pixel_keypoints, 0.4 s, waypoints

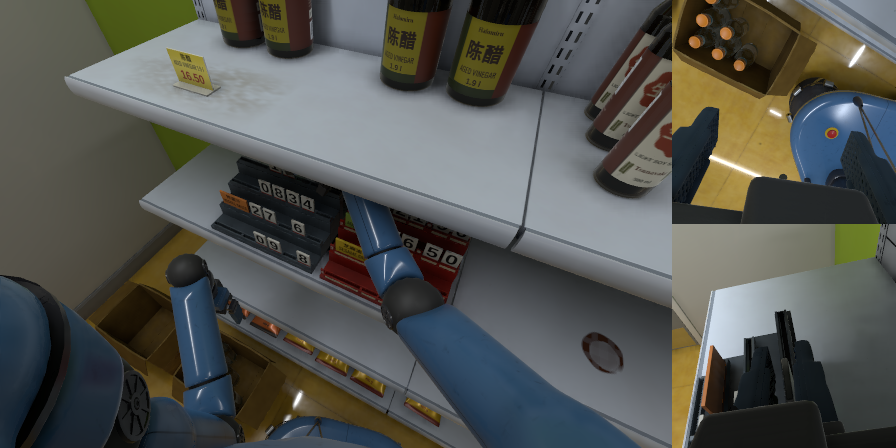R -156 -168 739, -81 -11 58, 49 -68 55, 18. L -306 239 799, 0 63 78, 99 11 -10, 94. Base. Head 13 51. Camera 1556, 0 -63 -78

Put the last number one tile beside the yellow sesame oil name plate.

R473393497433399504438392491 L369603500404638500364629500 B500500500
